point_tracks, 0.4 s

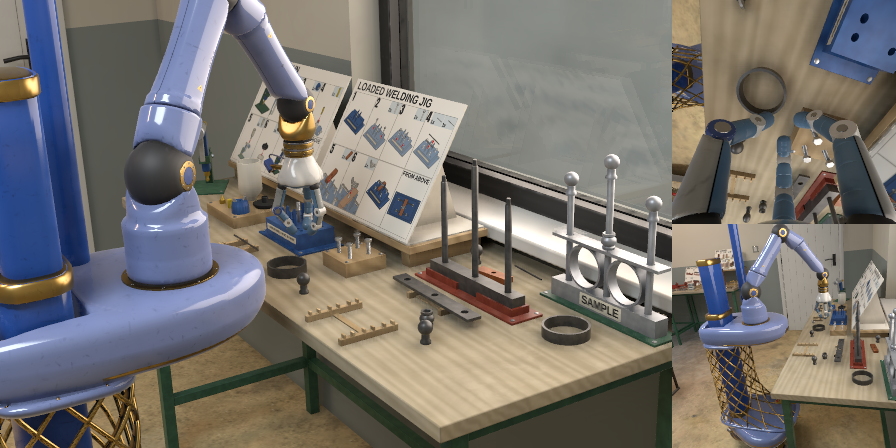R -66 5 1991, 5 95 30, 96 -13 25, 27, tips 0 -22 146, 18 11 146, -18 11 146. Base. Camera 710, -5 -95 -31
0: (298.9, 167.7, 1.954)
1: (291.3, 226.8, 1.985)
2: (313.7, 223.8, 1.996)
3: (0.000, -0.022, 0.146)
4: (0.018, 0.011, 0.146)
5: (-0.018, 0.011, 0.146)
base: (0.000, 0.000, 0.000)

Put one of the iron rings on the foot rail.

0: (300.2, 187.8, 1.963)
1: (292.9, 246.2, 1.995)
2: (315.0, 243.0, 2.006)
3: (0.000, -0.022, 0.147)
4: (0.018, 0.010, 0.147)
5: (-0.018, 0.010, 0.147)
